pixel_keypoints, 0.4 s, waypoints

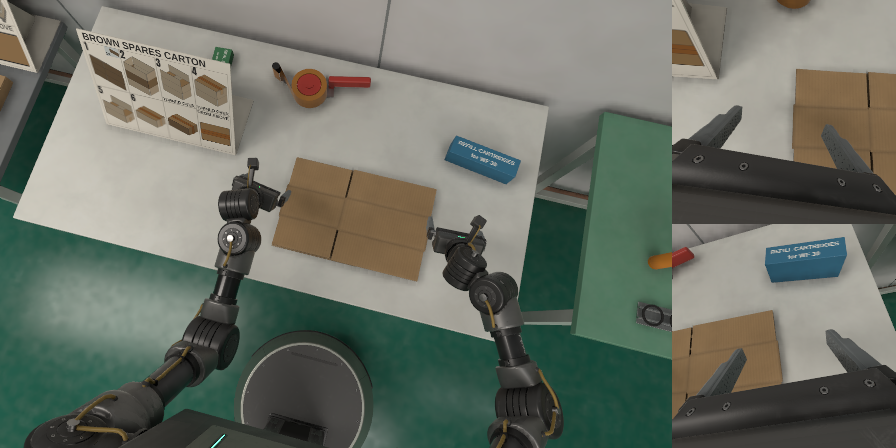R 303 6 1135, 12 -44 89, 98 20 -4, 110. L -187 -104 1197, 17 -30 94, 92 39 -4, 110. Base. Camera 1271, 0 -22 -98

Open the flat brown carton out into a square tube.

R617511515588482521636499519 L420429486455436492408419493 B500500500
